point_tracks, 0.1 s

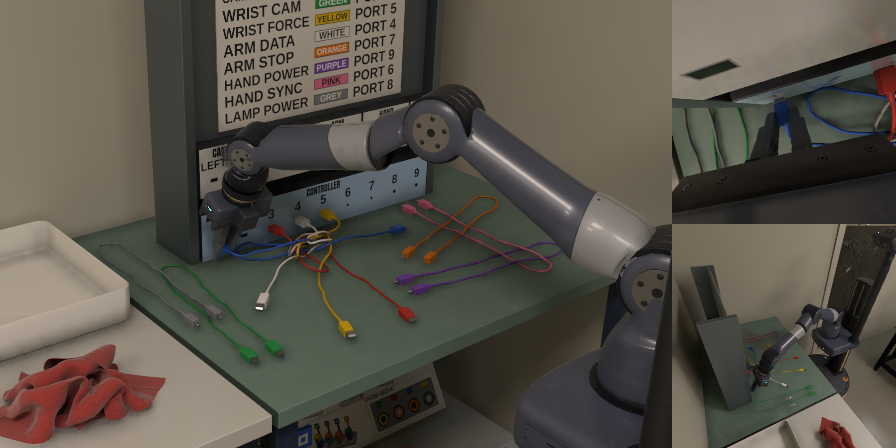R -193 34 1776, -28 69 67, 78 -24 58, 16. Base. Camera 795, 2 -91 -40
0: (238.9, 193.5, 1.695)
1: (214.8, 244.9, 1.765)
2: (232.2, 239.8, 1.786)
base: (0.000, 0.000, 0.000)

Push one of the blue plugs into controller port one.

0: (235.8, 191.8, 1.702)
1: (215.4, 241.7, 1.777)
2: (225.3, 238.8, 1.789)
